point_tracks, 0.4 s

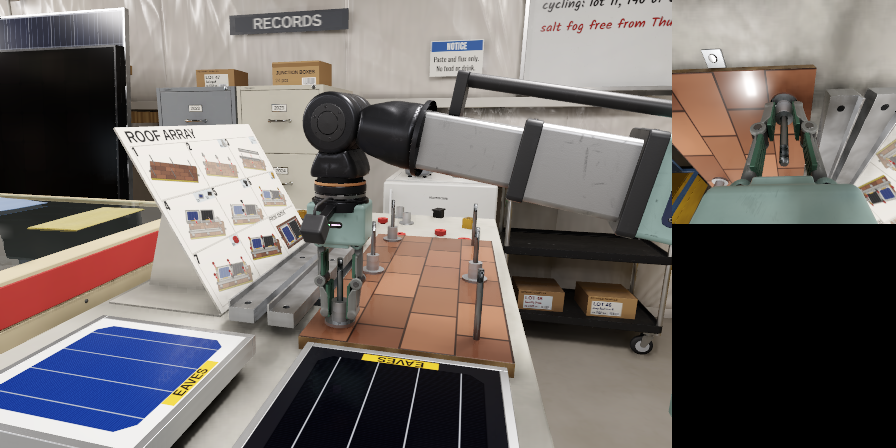R 5 102 602, 0 98 22, -96 -6 26, 21. Base. Camera 1157, 0 -98 -22
0: (339.2, 211.2, 0.575)
1: (354.6, 304.2, 0.596)
2: (324.0, 301.1, 0.607)
base: (0.000, 0.000, 0.000)

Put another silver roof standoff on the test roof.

0: (339.4, 212.1, 0.576)
1: (363.5, 306.1, 0.594)
2: (315.5, 301.0, 0.610)
